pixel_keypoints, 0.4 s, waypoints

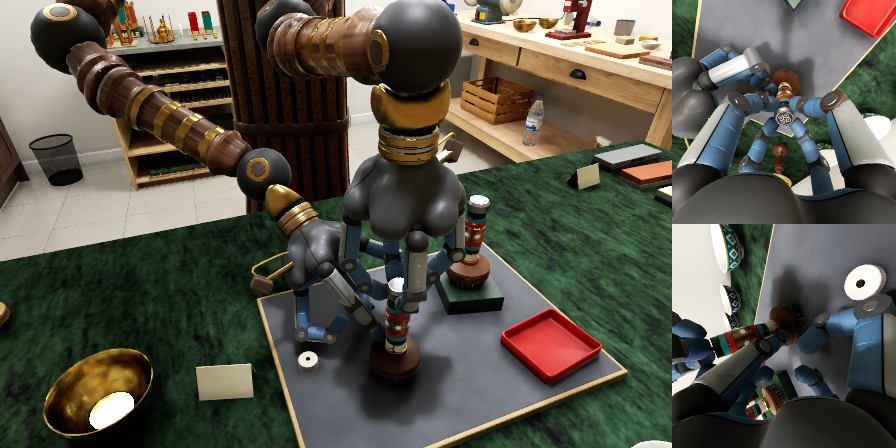R 59 151 612, 59 80 -13, 15 5 99, 16, tips 0 -1 179, 35 0 132, 0 34 132, -34 0 132. L 78 78 536, 3 83 55, 99 -8 7, 28, tips 0 24 178, 23 0 178, 0 -23 178, -25 0 178. Base. Camera 527, -3 -83 -55

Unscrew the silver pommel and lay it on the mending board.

R491559503539663508540656501t500502499i500500500m500500500r500500500 L566468500570583511551598489t500487494i483499491m499517491r520500490 B500500500
